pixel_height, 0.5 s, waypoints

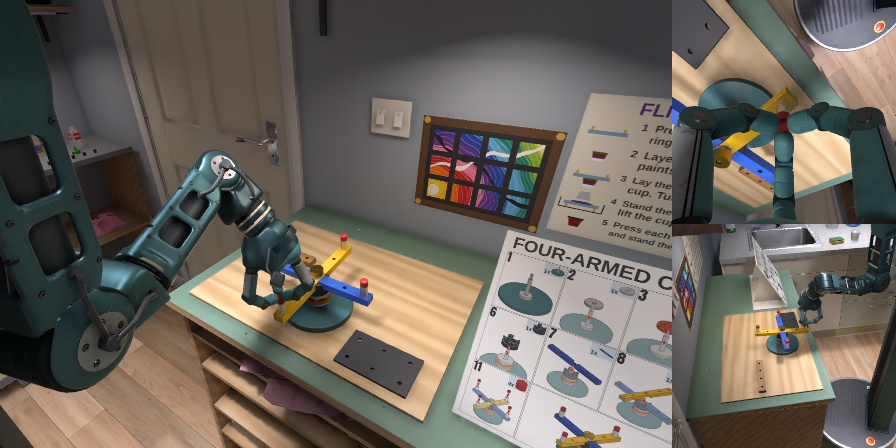R -104 429 480, 4 100 5, -97 3 24, 9, tips 0 -13 137, 11 6 137, -11 6 137. Base. Camera 547, -1 50 87, 100 1 0

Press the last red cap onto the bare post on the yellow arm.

R280306098501500499501t500520483i474485473m526485473 B500500500
